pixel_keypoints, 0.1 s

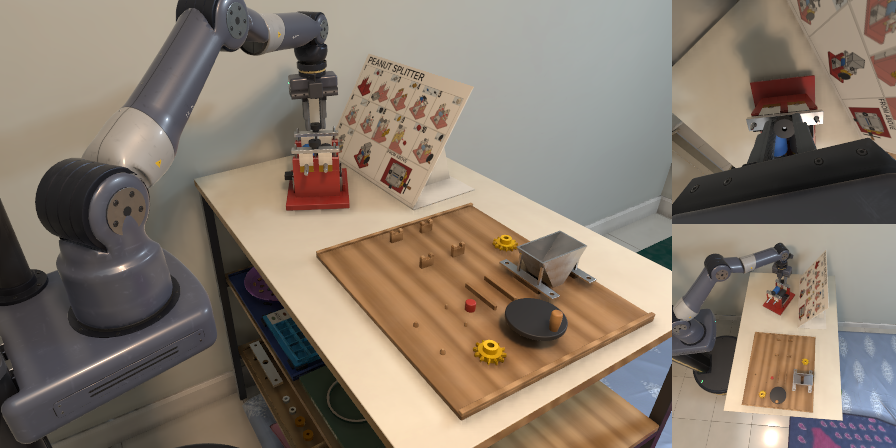R -51 -246 1241, 4 85 52, 98 -13 15, 26. Base. Camera 1423, -3 -86 -51

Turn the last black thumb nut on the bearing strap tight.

R476277499474350504482350494 B500500500
